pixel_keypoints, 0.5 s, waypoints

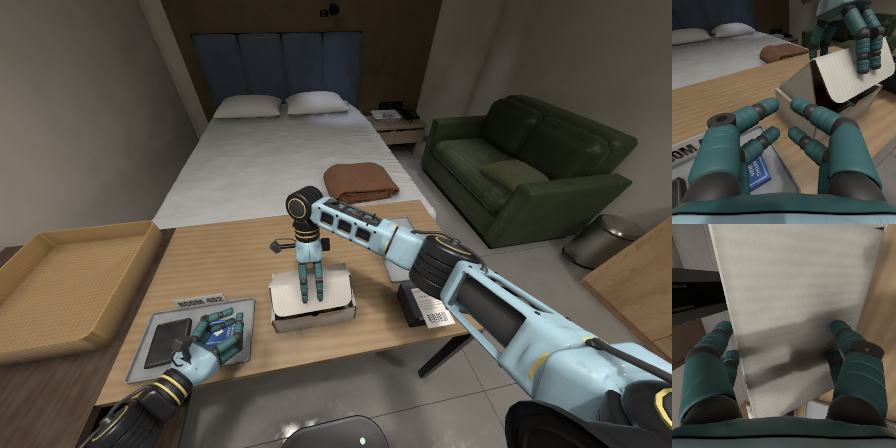R -68 151 603, 1 90 44, -17 -44 88, 101, tips 19 -61 132, 19 57 133, -19 59 133, -19 -61 132. L -236 223 519, 35 -44 83, 93 30 -23, 10, tips 19 14 130, 19 -13 129, -19 -12 129, -19 12 129. Base. Camera 1458, 0 -71 -70

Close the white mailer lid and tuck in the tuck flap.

R472532498476609524473564502t500503501i500498501m500495502r500508502 L332675481394631488384616498t500501501i500498502m500498502r500502502 B500500500
